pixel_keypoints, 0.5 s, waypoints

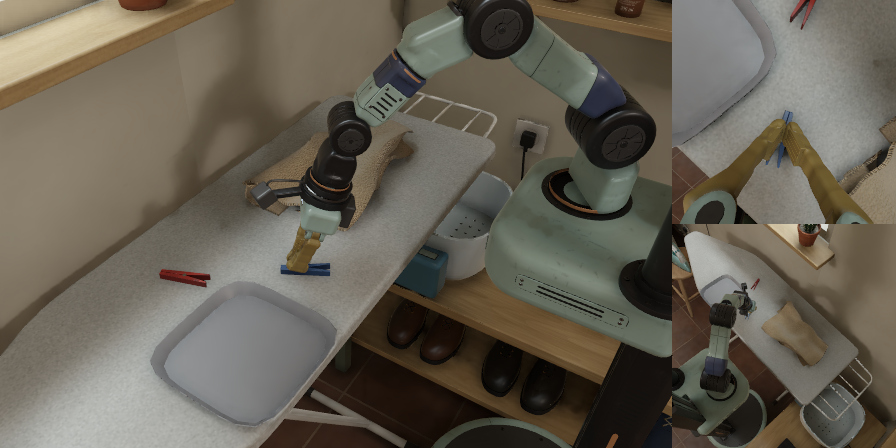R -54 51 862, -31 74 59, -6 -64 77, 0. Camera 1492, 0 -77 -64

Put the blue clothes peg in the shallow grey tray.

R486452496461570478461528514
